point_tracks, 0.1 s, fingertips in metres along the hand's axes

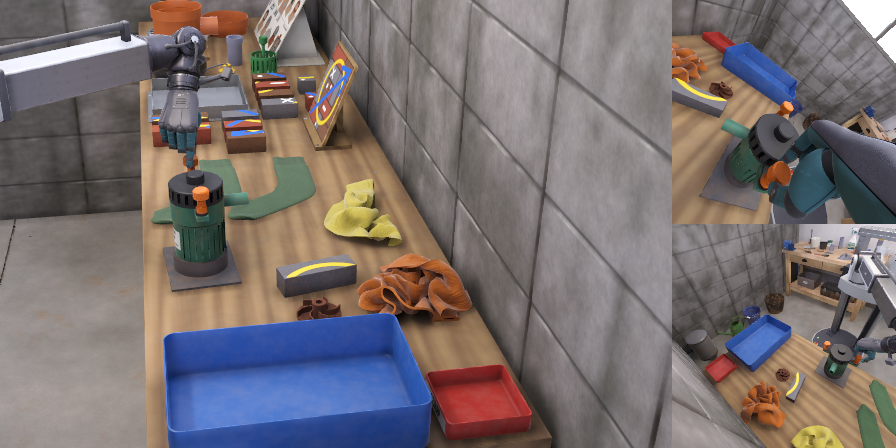R -297 -135 1940, -1 89 46, -1 46 -89, 7, tips 15 28 122, 16 67 123, 7 32 69, -8 29 65, -17 31 57. Base. Camera 990, 1 -89 -46
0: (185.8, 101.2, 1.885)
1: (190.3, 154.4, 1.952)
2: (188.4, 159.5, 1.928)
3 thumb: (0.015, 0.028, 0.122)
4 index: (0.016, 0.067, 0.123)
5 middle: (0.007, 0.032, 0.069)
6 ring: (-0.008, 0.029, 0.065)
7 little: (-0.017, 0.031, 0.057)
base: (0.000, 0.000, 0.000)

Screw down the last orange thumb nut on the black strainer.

0: (185.8, 101.1, 1.884)
1: (189.8, 154.8, 1.949)
2: (188.4, 158.7, 1.931)
3 thumb: (0.018, 0.048, 0.115)
4 index: (0.019, 0.047, 0.118)
5 middle: (0.007, 0.032, 0.070)
6 ring: (-0.008, 0.029, 0.063)
